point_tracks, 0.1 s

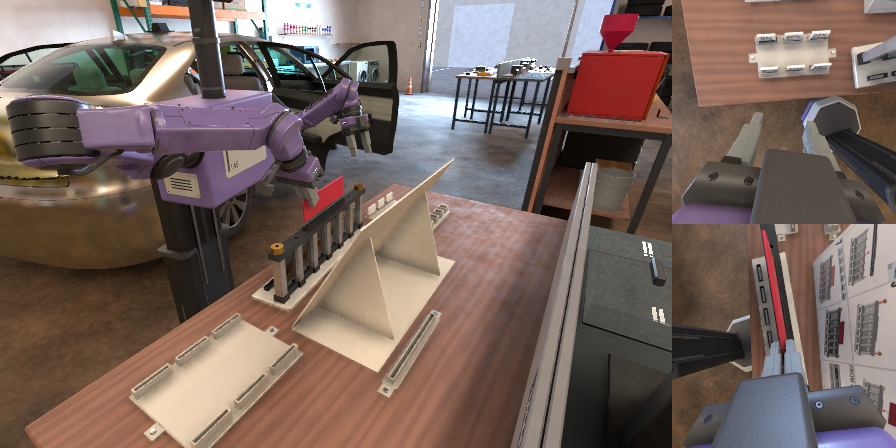R -60 -58 850, 24 57 78, 88 21 -42, 7. L 89 -259 1302, 24 95 19, -75 31 -58, 56. Base. Camera 537, -1 -89 -45
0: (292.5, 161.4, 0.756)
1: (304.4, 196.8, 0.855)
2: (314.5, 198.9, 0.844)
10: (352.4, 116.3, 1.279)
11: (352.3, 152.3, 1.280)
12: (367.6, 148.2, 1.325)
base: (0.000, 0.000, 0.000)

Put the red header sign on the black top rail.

0: (292.2, 162.5, 0.755)
1: (305.6, 197.4, 0.854)
2: (313.2, 199.0, 0.846)
10: (352.4, 116.3, 1.279)
11: (352.3, 152.3, 1.280)
12: (367.5, 148.2, 1.325)
